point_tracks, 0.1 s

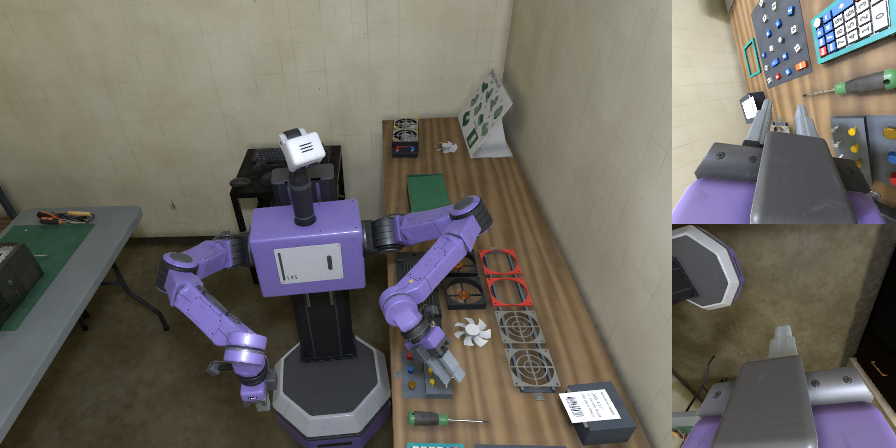R -167 416 1079, 8 78 62, 4 62 -78, 0. L 273 357 1100, 61 79 2, -48 35 80, 34. Base. Camera 1964, -8 -78 -62
0: (252.7, 373.4, 1.005)
1: (262.7, 399.7, 1.087)
2: (262.0, 407.7, 1.071)
10: (420.0, 334.6, 1.098)
11: (443.4, 375.8, 1.122)
12: (459.1, 373.6, 1.079)
base: (0.000, 0.000, 0.000)

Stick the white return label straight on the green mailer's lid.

0: (252.7, 373.6, 1.004)
1: (262.8, 399.8, 1.087)
2: (262.0, 408.0, 1.071)
10: (439.6, 343.7, 1.088)
11: (469.8, 379.7, 1.113)
12: (485.8, 374.3, 1.073)
base: (0.000, 0.000, 0.001)
